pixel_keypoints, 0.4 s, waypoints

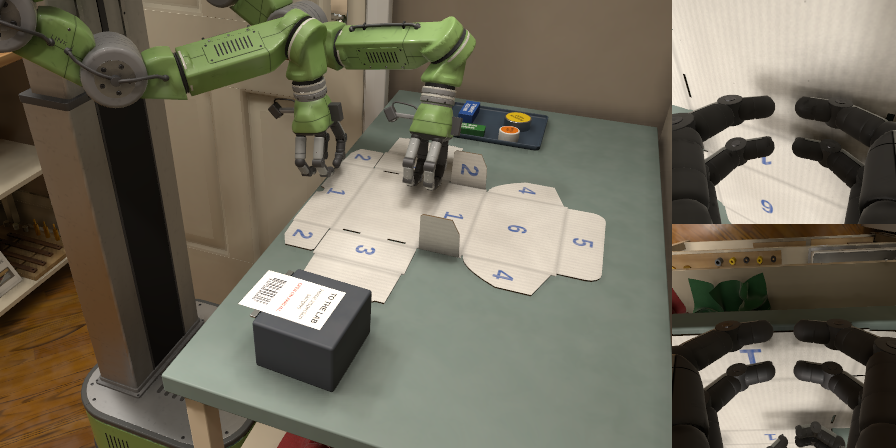R -20 -99 1190, 16 85 50, 38 -52 77, 14, tips 19 -15 131, 18 15 131, -18 15 131, -18 -15 131. L 152 -63 1133, -16 97 18, 34 -12 93, 14, tips 18 15 131, 18 -15 131, -18 -15 131, -18 15 131. Base. Camera 597, 0 -83 -55

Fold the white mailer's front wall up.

R479344507487437506494425506t500500500i500500500m500500500r500500500 L594366515583463517579466513t500500500i500500500m500500500r500500500 B500500500
